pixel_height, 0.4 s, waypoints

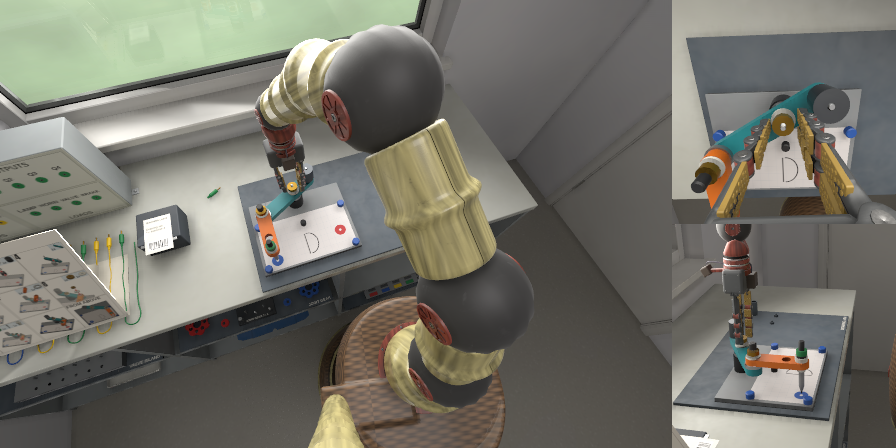R -126 749 496, 0 100 -1, 94 0 34, 36. Camera 875, 0 90 44, 100 0 0

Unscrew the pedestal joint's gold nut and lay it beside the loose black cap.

R291183126500524500499
